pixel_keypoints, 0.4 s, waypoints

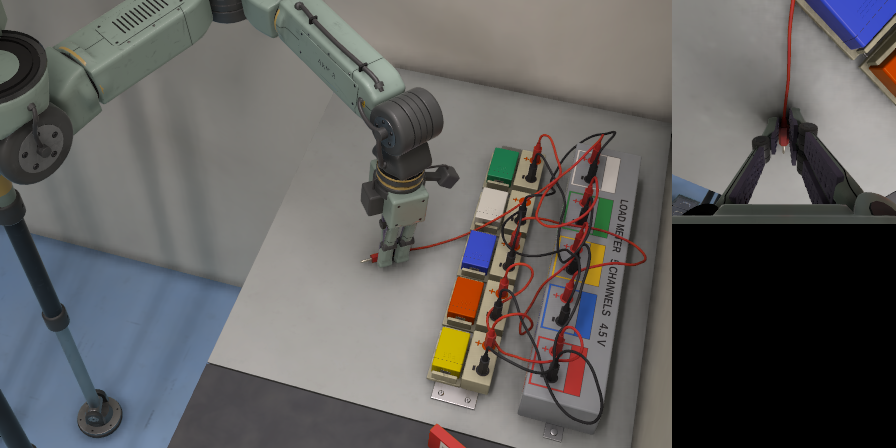R 78 35 1356, -4 66 75, 34 72 -61, 12. Base. Camera 1084, -1 -64 -77

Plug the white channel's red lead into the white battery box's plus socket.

R529415476558483475566501475 B500500500
